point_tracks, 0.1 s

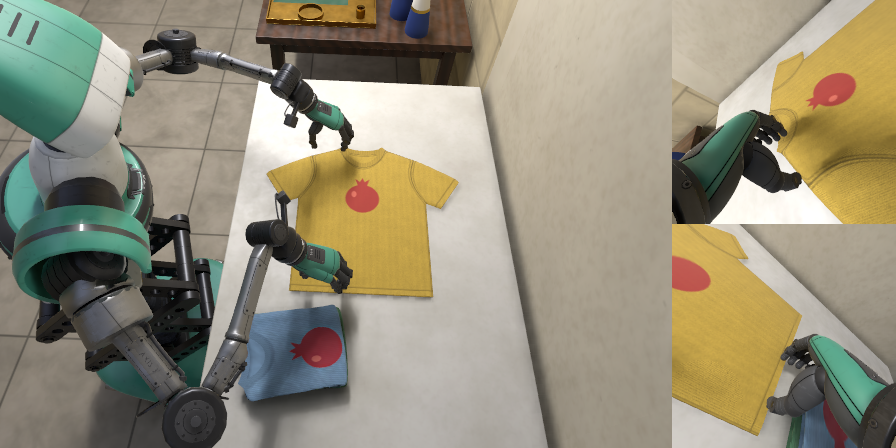R -29 114 1017, -3 54 84, 100 4 1, 62, tips 15 9 125, 21 85 126, 4 85 125, -12 86 122, -27 85 110. L -19 -211 1217, -3 53 85, -100 -4 -1, 62, tips 15 -9 125, 21 -85 126, 4 -85 125, -12 -86 122, -27 -88 109. Camera 974, 2 -53 -85
0: (322.3, 247.7, 0.916)
1: (303.6, 273.4, 1.017)
2: (340.2, 274.8, 1.017)
3: (0.015, 0.009, 0.125)
4: (0.021, 0.085, 0.126)
5: (0.004, 0.085, 0.125)
6: (-0.012, 0.086, 0.122)
7: (-0.027, 0.085, 0.110)
10: (328.9, 110.8, 1.116)
11: (312.8, 143.4, 1.217)
12: (343.2, 144.7, 1.218)
13: (0.015, -0.009, 0.125)
14: (0.021, -0.085, 0.126)
15: (0.004, -0.085, 0.125)
16: (-0.012, -0.086, 0.122)
17: (-0.027, -0.088, 0.109)

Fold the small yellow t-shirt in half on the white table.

0: (321.1, 248.8, 0.922)
1: (302.6, 274.0, 1.023)
2: (339.1, 275.7, 1.023)
6: (-0.012, 0.085, 0.122)
7: (-0.028, 0.089, 0.109)
10: (328.8, 113.0, 1.123)
11: (313.0, 145.4, 1.224)
12: (343.4, 146.9, 1.224)
13: (0.015, -0.008, 0.125)
17: (-0.028, -0.089, 0.109)
